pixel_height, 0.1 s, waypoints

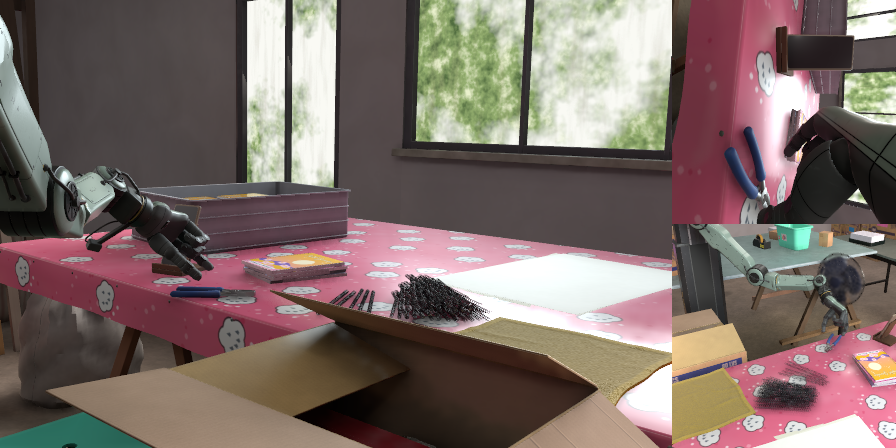R -274 305 1492, 73 68 -5, 7 1 100, 51, tips 20 8 149, 20 104 150, 8 52 90, -13 48 80. Camera 363, 0 14 99, 100 -2 0

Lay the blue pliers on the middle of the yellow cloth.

R202277037501499502500t500500500i500500500m500500499r500499500
